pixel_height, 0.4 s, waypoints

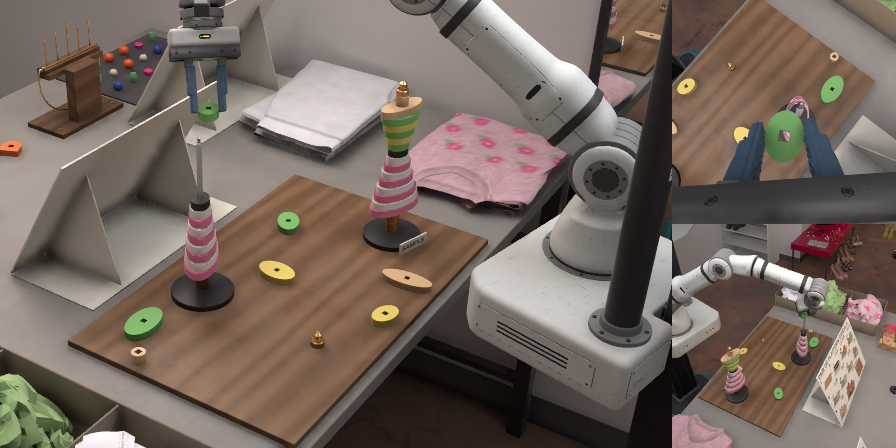R -173 788 1629, 10 87 -49, -98 -1 -21, 34. Camera 1144, 2 52 85, 100 -4 0

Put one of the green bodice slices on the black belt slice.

R204109353500500500467
